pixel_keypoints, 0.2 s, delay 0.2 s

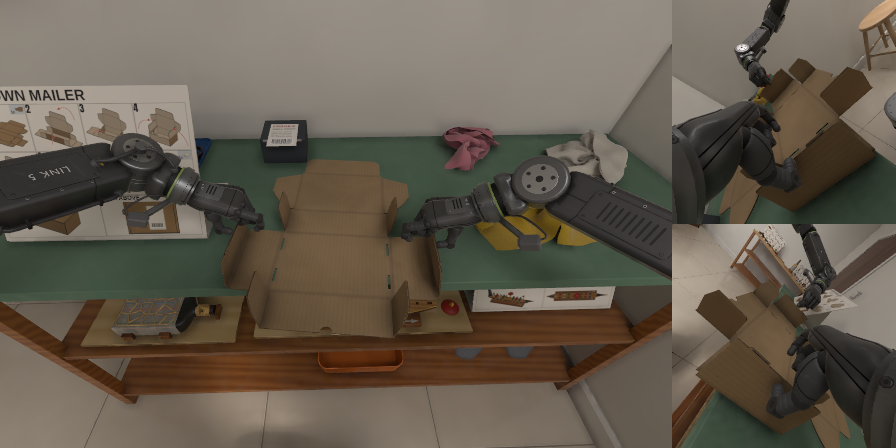R 156 37 549, -24 61 76, -97 -21 -14, 28, tips 12 12 90, 13 69 91, 5 37 62, -8 34 55, -18 33 50. L -169 17 564, 26 63 73, -96 11 24, 26, tips 12 -14 90, 13 -69 91, 5 -36 62, -9 -33 56, -18 -33 50. Base. Head -2 45. Camera 488, 0 -70 -71

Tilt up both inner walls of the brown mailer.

R596482548590547538562542549t501499500m500500501r500500500l500500500 L396466546405531540430531550t500506501i500500500m500499499r500500500l500500500 B500500500 E500500
